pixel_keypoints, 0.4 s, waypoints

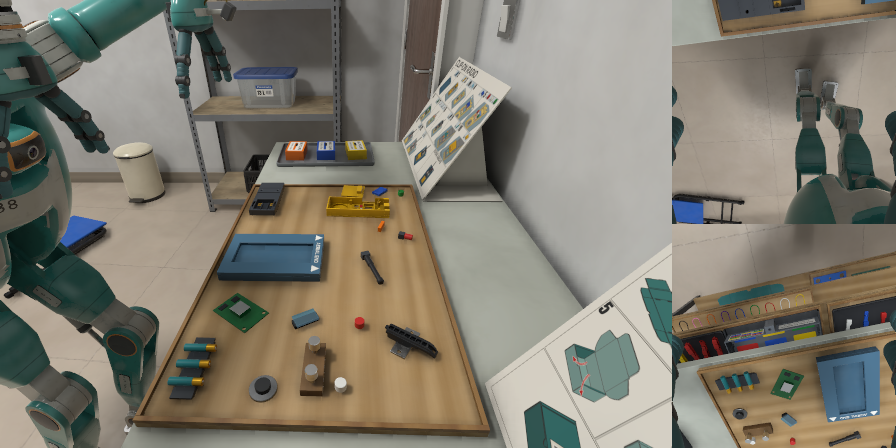R -385 -85 493, 2 85 53, 21 -53 82, 126, tips 0 -75 146, 12 74 147, -12 74 147. L -255 -278 704, 2 85 53, -20 53 -83, 126, tips 0 75 145, 12 -74 147, -12 -74 147. Base. Camera 430, -2 -84 -54

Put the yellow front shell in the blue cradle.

R179268497170445498262382498 L357182498350300498388278498 B593475546
